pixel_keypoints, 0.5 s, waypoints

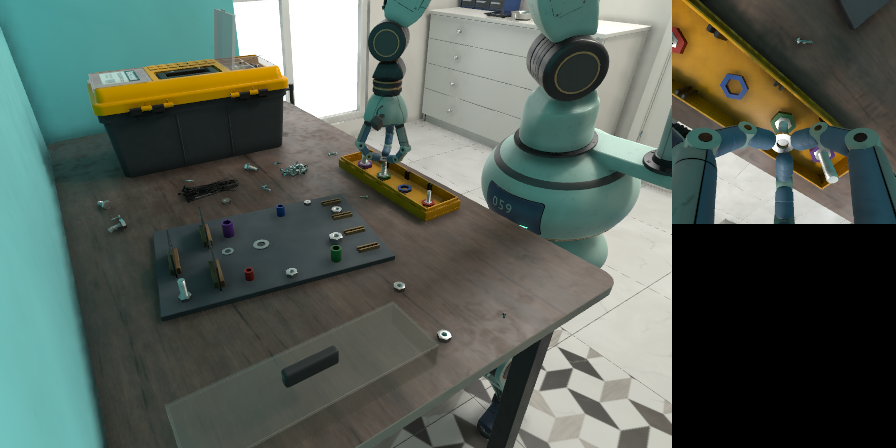R 107 -144 984, 2 85 53, -68 -38 63, 17, tips 0 -18 132, 14 8 132, -14 8 132. Base. Camera 453, -1 -85 -53

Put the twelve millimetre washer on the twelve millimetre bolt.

R549335510550416514543410504t500503498i495499497m505497497 B500500500
